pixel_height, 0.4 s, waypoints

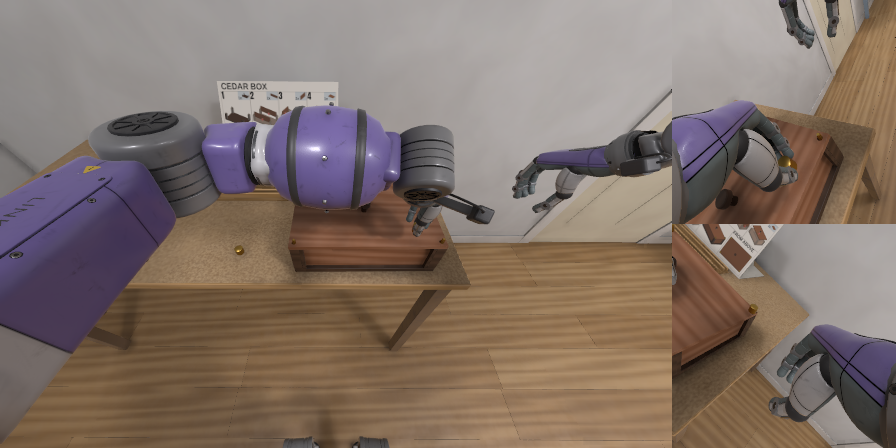R 402 316 345, 0 100 0, -26 0 96, 29, tips 15 25 124, 21 69 126, 4 68 125, -12 69 122. L 174 349 301, 0 100 0, -59 -1 -81, 12, tips 15 -32 125, 22 -58 125, 5 -60 126, -12 -53 122. Base. Head 0 49. Camera 521, 0 75 66, 100 0 0

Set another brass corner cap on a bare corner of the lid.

R529198206500500500500t501500500i500500500m500500500r500500500 L446228163501507500488t504471487i498516493m500513493r500500500 E501500
